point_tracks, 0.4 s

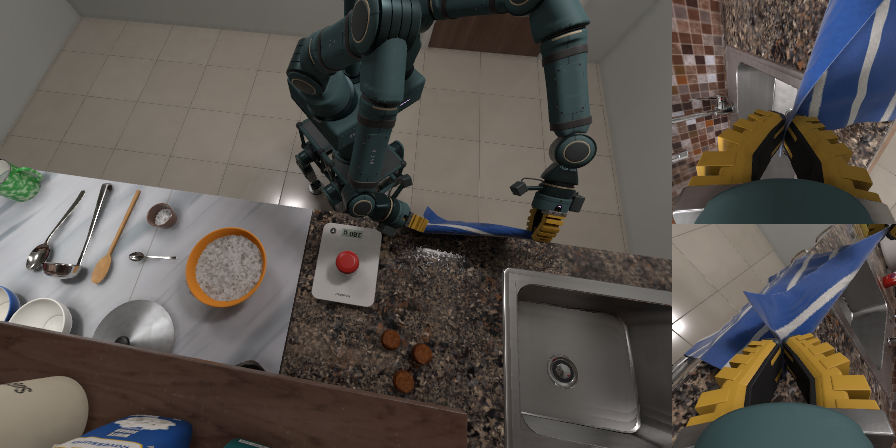R 215 -2 787, 83 29 47, 40 28 -87, 0. L 477 26 707, -12 93 35, 16 -33 93, 0. Camera 840, -3 -34 -94
0: (382.3, 207.8, 0.730)
1: (414.7, 221.1, 0.795)
2: (419.5, 223.2, 0.778)
10: (556.8, 184.3, 0.665)
11: (535.4, 232.4, 0.716)
12: (539.4, 235.5, 0.698)

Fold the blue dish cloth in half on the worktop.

0: (381.0, 221.6, 0.709)
1: (414.2, 235.4, 0.774)
2: (419.1, 237.8, 0.756)
10: (555.2, 202.7, 0.650)
11: (538.3, 252.6, 0.693)
12: (543.2, 255.9, 0.673)
